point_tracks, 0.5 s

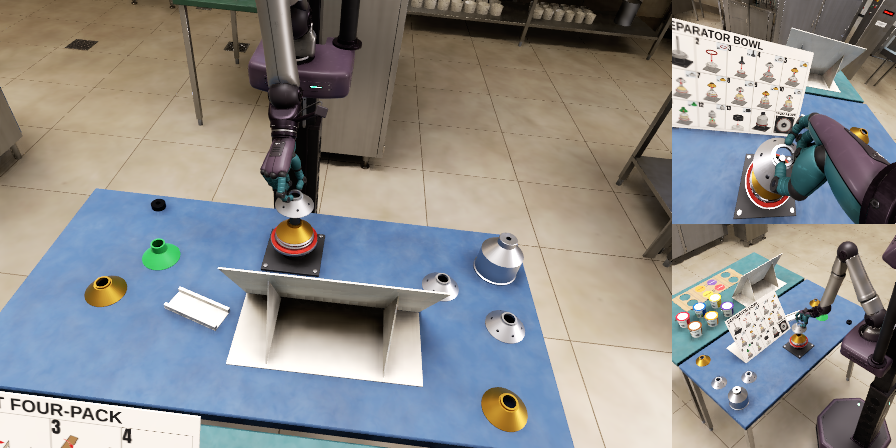R -96 -66 1077, 27 80 53, -42 60 -68, 17, tips 17 25 107, 18 69 108, 6 44 66, -10 42 59, -21 41 53. Base. Camera 893, 7 -73 -68
0: (277.5, 150.4, 1.013)
1: (298.3, 190.9, 1.090)
2: (290.9, 199.5, 1.065)
3: (0.017, 0.025, 0.107)
4: (0.018, 0.069, 0.108)
5: (0.006, 0.044, 0.066)
6: (-0.010, 0.042, 0.059)
7: (-0.021, 0.041, 0.053)
base: (0.000, 0.000, 0.000)

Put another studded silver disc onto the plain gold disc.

0: (277.7, 179.0, 1.069)
1: (296.1, 217.4, 1.141)
2: (291.9, 222.5, 1.126)
3: (0.017, 0.029, 0.106)
4: (0.018, 0.066, 0.107)
6: (-0.010, 0.042, 0.058)
